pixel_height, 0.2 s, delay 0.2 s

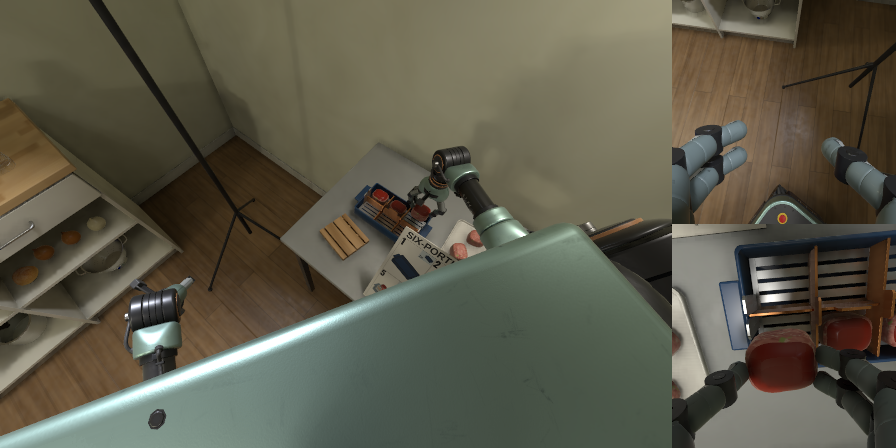R 291 757 454, -1 100 1, -74 -1 67, 50, tips 0 -36 145, 12 32 146, -12 31 146. L -428 708 148, -41 87 28, 57 0 82, 59, tips 0 39 145, 12 -37 147, -12 -38 147. Base. Camera 877, 0 89 46, 100 0 0

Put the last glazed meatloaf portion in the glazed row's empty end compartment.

R419208107501504500485t500504500i500497499m500498500 L173297169t500500500i500500500m500500500 B500500500
